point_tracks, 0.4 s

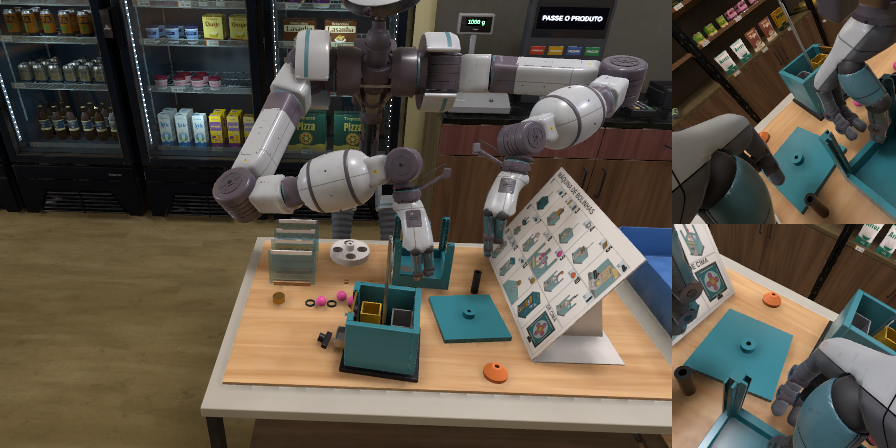R 207 100 1194, 14 72 68, -2 69 -72, 21, tips 22 37 153, 34 79 155, 9 78 154. L 371 42 1175, -2 87 50, 37 -46 81, 35, tips 21 -20 153, 21 -96 155, 9 -55 93. Base. Camera 764, 1 -87 -50
0: (418.7, 229.0, 1.113)
1: (419.0, 257.7, 1.209)
2: (420.8, 270.3, 1.179)
3: (0.022, 0.037, 0.153)
4: (0.034, 0.079, 0.155)
5: (0.009, 0.078, 0.154)
10: (498.5, 195.9, 1.115)
11: (490.5, 235.1, 1.197)
12: (488.0, 246.3, 1.153)
13: (0.021, -0.020, 0.153)
14: (0.021, -0.096, 0.155)
15: (0.009, -0.055, 0.093)
base: (0.000, 0.000, 0.000)

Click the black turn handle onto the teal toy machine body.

0: (418.0, 215.0, 1.087)
1: (418.7, 243.9, 1.186)
2: (420.9, 256.8, 1.157)
3: (0.021, 0.037, 0.153)
4: (0.034, 0.078, 0.155)
10: (498.4, 195.8, 1.115)
11: (490.3, 235.8, 1.194)
12: (488.1, 245.3, 1.156)
13: (0.021, -0.025, 0.153)
14: (0.022, -0.089, 0.155)
